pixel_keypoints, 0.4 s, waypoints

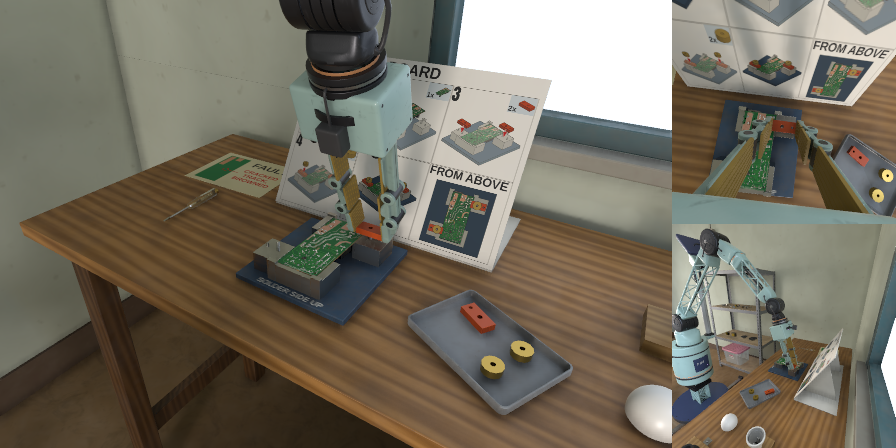R 53 -8 708, 16 67 72, 84 29 -46, 45. Camera 440, 1 -86 -51

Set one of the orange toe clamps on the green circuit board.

R524409508518491505551508510
